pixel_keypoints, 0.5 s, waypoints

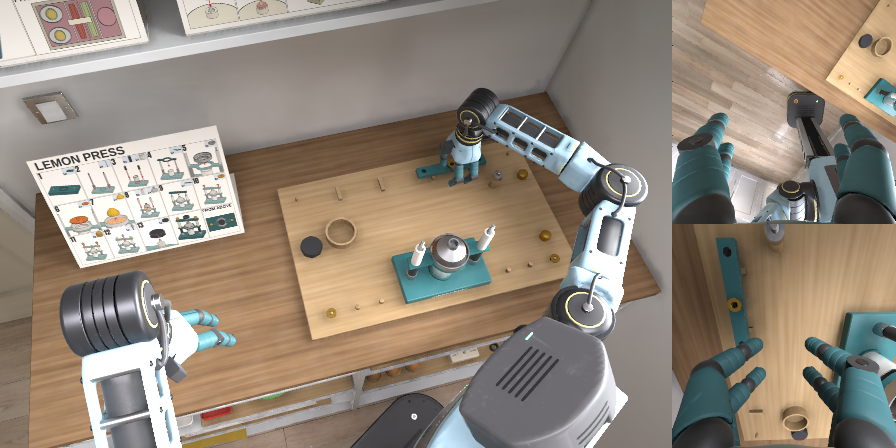R 292 -131 1235, -1 48 88, 25 85 -47, 43, tips 18 -29 131, 19 29 131, -19 29 131, -19 -29 131. L -202 181 650, 0 46 89, 72 -61 32, 112, tips 19 66 131, 19 -66 131, -19 -66 131, -19 66 131. Base. Camera 2047, 0 -46 -89

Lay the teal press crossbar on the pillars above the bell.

R625361599612389589620415595t500500500i500500500m500500500r500500500 L314671500384656500301763500
